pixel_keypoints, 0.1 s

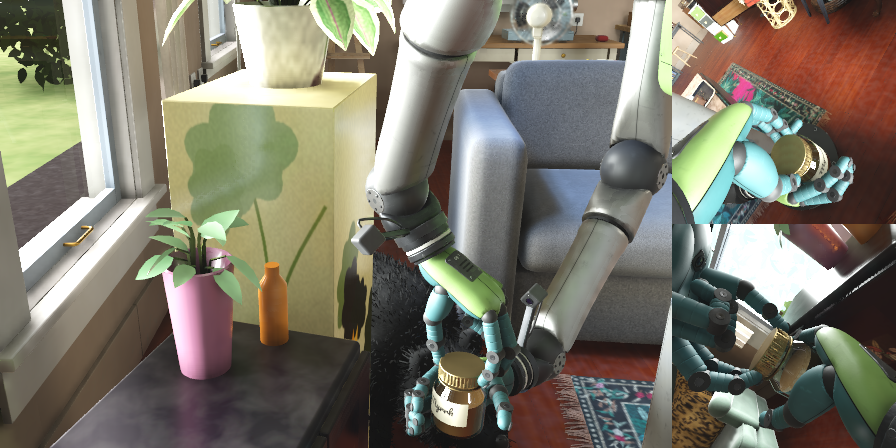R 144 220 777, -19 30 -93, -98 -9 17, 83, tips 15 -2 124, 21 97 125, 4 94 125, -12 97 121, -28 102 104. L 150 165 790, -1 93 36, -85 -20 50, 45, tips 12 -16 124, 25 -76 126, 7 -76 125, -10 -43 56, -22 -42 50. Camera 492, 0 -93 -36

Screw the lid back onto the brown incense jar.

R625693523665774528582758526t500500500i500498500m500501500r499499500l500502499 L633568500606697495646716504t508466490i497517496m499517495r500500500l501500500
